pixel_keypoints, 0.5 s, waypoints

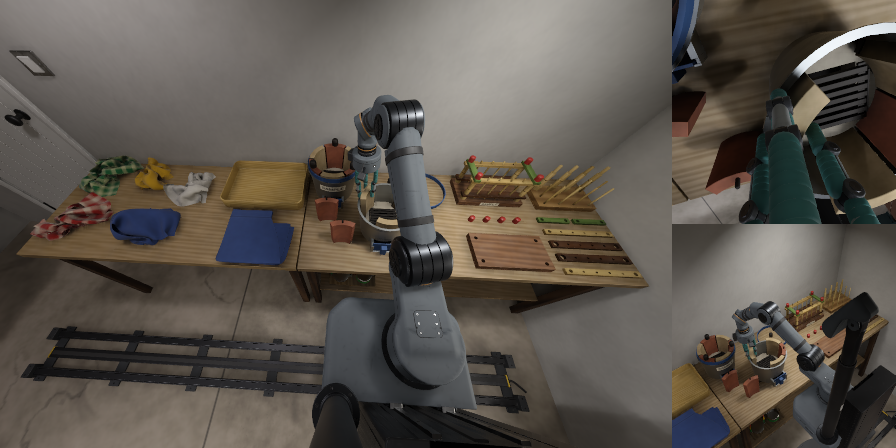R 123 -135 931, 8 59 80, 89 -41 21, 43. Base. Camera 900, 0 -54 -84

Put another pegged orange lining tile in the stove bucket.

R527401453520443458534434457 B500500500
